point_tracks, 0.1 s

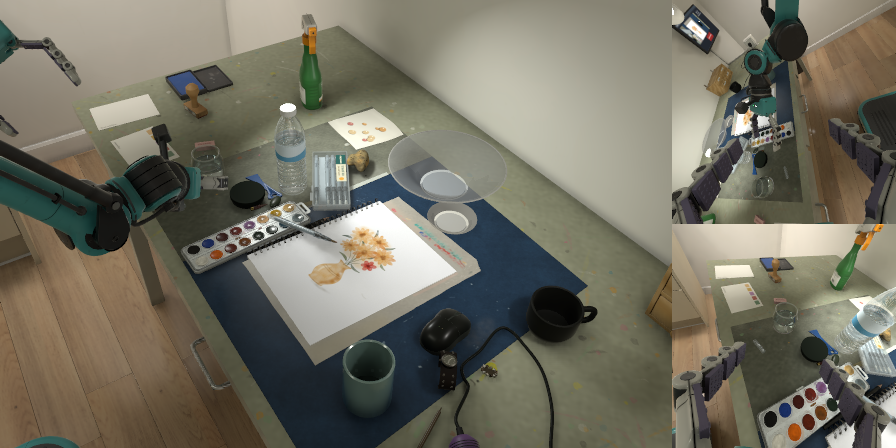R -268 -79 1167, -1 -8 100, 100 4 1, 104. L -462 -184 1010, 66 74 10, -73 67 -15, 116. Camera 868, 0 -73 -69
0: (173.8, 181.2, 1.047)
1: (155.9, 179.0, 1.166)
2: (223.3, 181.5, 1.168)
10: (-8.4, 49.7, 0.998)
11: (11.2, 135.3, 1.000)
12: (79.1, 80.6, 1.021)

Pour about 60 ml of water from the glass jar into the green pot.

0: (190.7, 164.3, 1.107)
1: (165.7, 168.4, 1.220)
2: (230.6, 163.9, 1.232)
10: (-8.4, 49.8, 0.998)
11: (11.3, 135.3, 1.000)
12: (79.1, 80.6, 1.021)
